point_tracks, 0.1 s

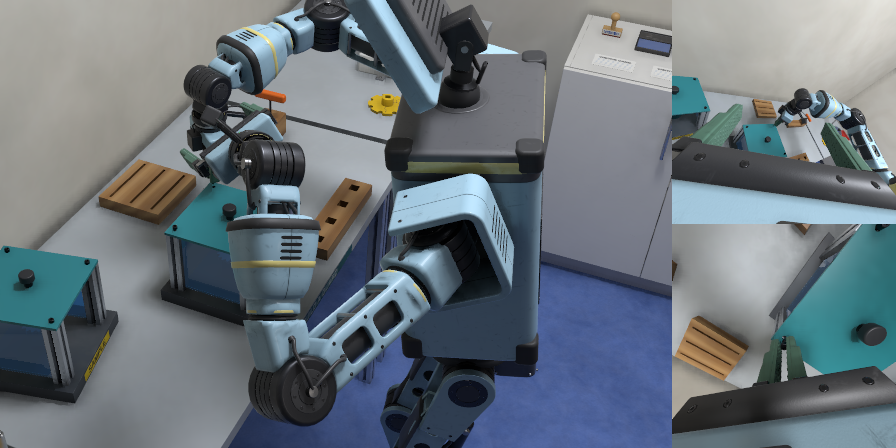R -255 -103 1923, -3 78 62, 47 56 -68, 9. L -186 -143 1454, -47 -30 83, 75 -63 20, 110. Base. Camera 1325, 3 -78 -62
0: (209.0, 124.5, 1.849)
1: (209.4, 169.9, 1.933)
2: (214.6, 177.2, 1.913)
10: (247.0, 149.7, 1.355)
11: (248.8, 106.8, 1.467)
12: (184.3, 156.9, 1.441)
base: (0.000, 0.000, 0.000)

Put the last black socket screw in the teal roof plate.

0: (209.1, 126.2, 1.851)
1: (210.3, 172.6, 1.933)
2: (213.9, 177.6, 1.919)
10: (246.8, 149.8, 1.355)
11: (248.7, 106.9, 1.467)
12: (184.1, 157.1, 1.441)
